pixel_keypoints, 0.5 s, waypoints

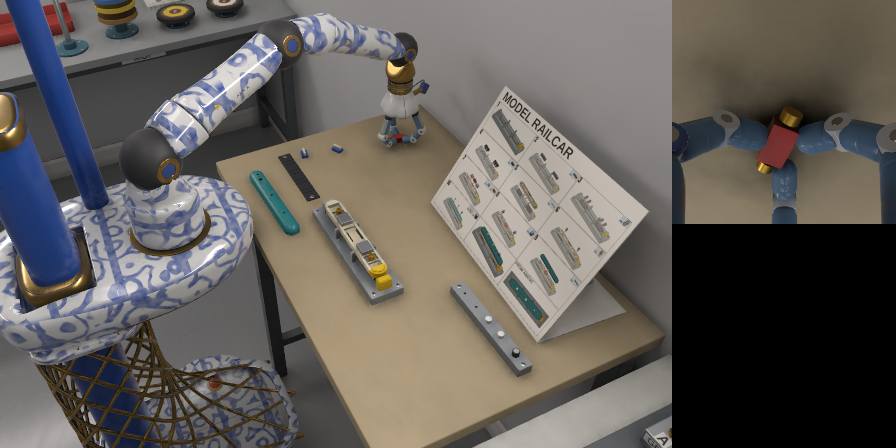R 157 -208 1631, 4 74 67, 24 64 -73, 22, tips 0 -20 133, 15 9 132, -16 10 132. Base. Camera 950, -3 -74 -67

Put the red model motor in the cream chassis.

R559294449555355449560363456t500504498i500498499m502496499
